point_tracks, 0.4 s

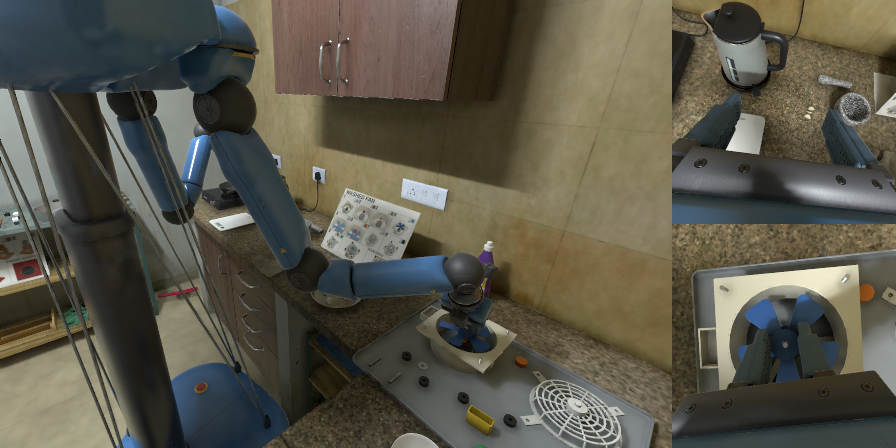R 317 242 753, 32 66 68, 73 28 -62, 33. L -379 -237 1329, 51 48 71, 67 30 -68, 94. Base. Camera 1326, 3 -92 -39
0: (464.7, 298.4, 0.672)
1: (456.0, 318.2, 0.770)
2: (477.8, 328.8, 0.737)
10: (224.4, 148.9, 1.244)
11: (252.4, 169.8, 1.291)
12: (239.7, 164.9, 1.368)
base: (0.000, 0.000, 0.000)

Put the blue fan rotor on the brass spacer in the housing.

0: (463.7, 302.0, 0.676)
1: (456.2, 321.8, 0.772)
2: (476.0, 331.5, 0.742)
10: (224.3, 148.9, 1.244)
11: (252.4, 169.8, 1.291)
12: (239.7, 164.9, 1.369)
